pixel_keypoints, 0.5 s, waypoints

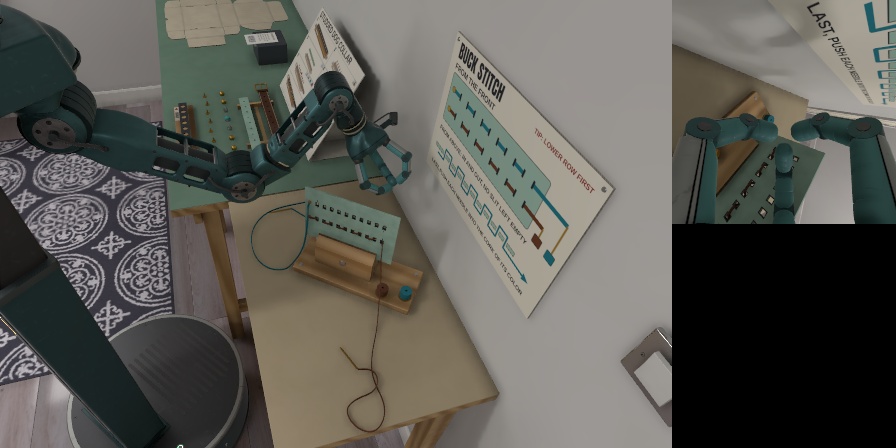R 129 -80 993, 57 80 18, -1 23 -97, 16, tips 0 -16 137, 15 8 137, -14 8 136. Base. Camera 889, 4 -67 -74

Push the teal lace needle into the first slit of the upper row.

R493378583512442604507454608t500500500i500500500m499501500 B500500500
